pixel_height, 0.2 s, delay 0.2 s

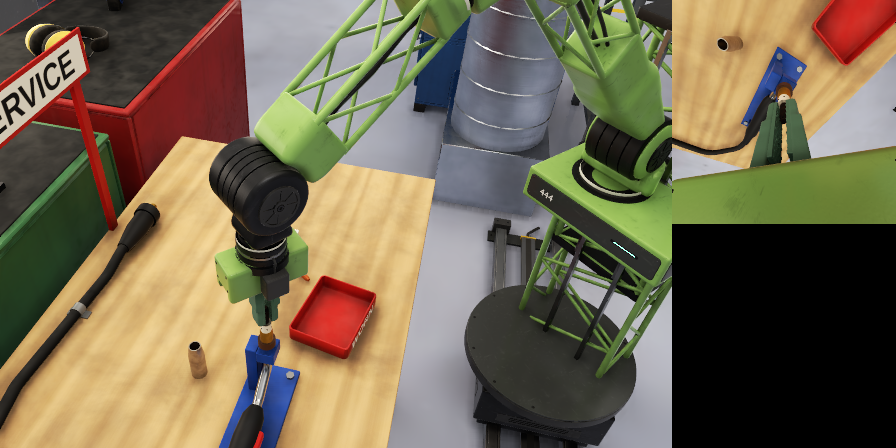R -72 671 546, 0 100 0, 85 0 52, 8. Camera 841, 3 66 75, 100 -4 0

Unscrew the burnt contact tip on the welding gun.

R265320171500424500492
